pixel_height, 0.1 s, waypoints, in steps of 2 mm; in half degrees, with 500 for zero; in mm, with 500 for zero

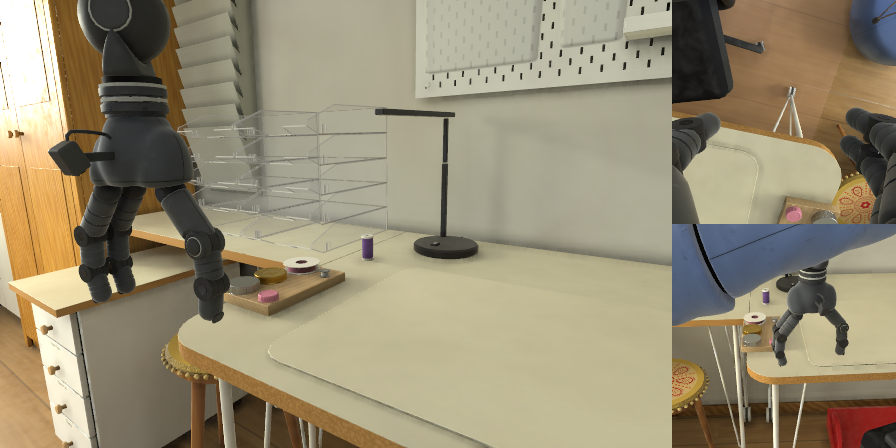R -193 154 425, -1 100 0, -89 0 46, 122, tips 0 -75 176, 15 70 178, -15 70 178. Camera 1011, -1 20 98, 100 3 0

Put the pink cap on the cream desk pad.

R169284428501488500484t500507500i500488500m500488500
